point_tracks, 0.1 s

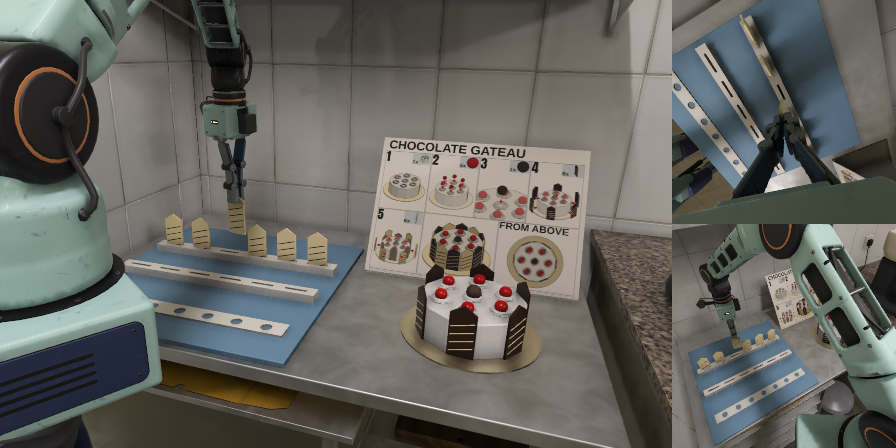R -208 -64 1035, -1 94 35, 47 -30 83, 3. Base. Camera 1251, 2 -94 -33
0: (230.8, 134.2, 0.993)
1: (231.0, 193.5, 1.025)
2: (237.9, 190.8, 1.044)
base: (0.000, 0.000, 0.000)

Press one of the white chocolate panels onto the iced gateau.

0: (252.2, 127.1, 0.958)
1: (250.4, 188.4, 0.992)
2: (258.9, 186.6, 1.005)
